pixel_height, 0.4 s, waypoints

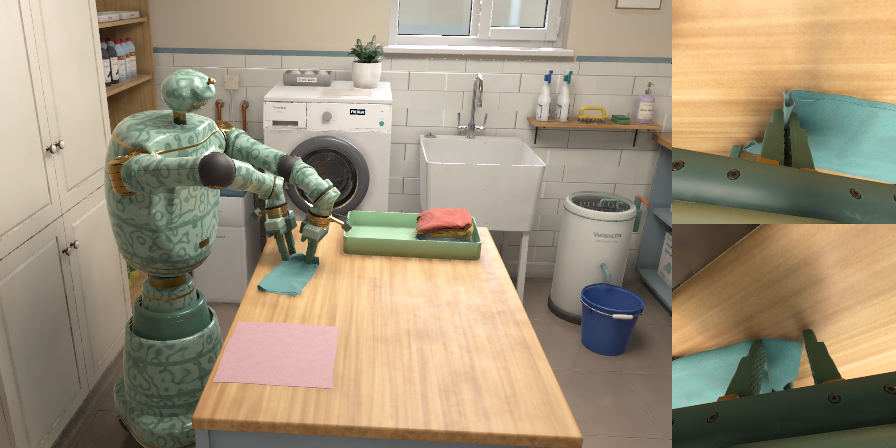R -133 763 1728, 25 96 -12, 35 3 94, 41. L -68 760 1685, -20 98 5, -31 -1 -95, 4. Base. Camera 778, 0 36 93, 100 -1 0

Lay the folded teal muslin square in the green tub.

R288254012500500499491 L309258017500500500496 B500500500
